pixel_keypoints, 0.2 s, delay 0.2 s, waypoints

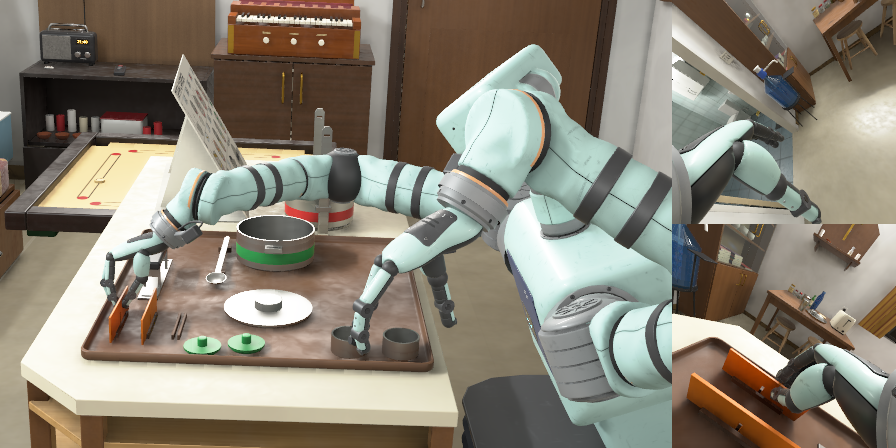R -325 117 1465, -16 98 6, -99 -16 -4, 0, tips 12 34 103, 19 44 104, 4 44 105. L 63 94 881, -5 95 32, 86 -13 50, 81, tips 13 10 103, 18 -89 104, 3 -90 105. Base. Camera 640, 5 -94 -33

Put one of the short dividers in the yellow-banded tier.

R298490498293608498280605498t503522489i498489495m500488493 L577464501 B500500500
